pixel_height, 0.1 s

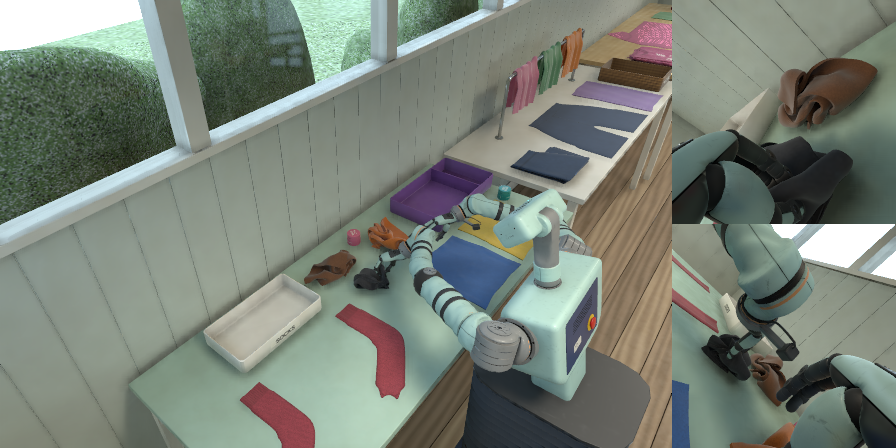R 305 1169 1479, -49 87 -12, -84 -50 -21, 49, tips 13 8 105, 17 70 105, 3 70 105. L 115 1227 1354, -24 97 -4, 96 25 15, 5, tips 12 -33 103, 18 -50 105, 4 -51 104. Base. Camera 1267, -3 59 80, 100 5 0

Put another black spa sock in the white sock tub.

R430236098500500500501t500500500m500500500 L383271040500500500495t503489496i500508497m501505498 B500500500
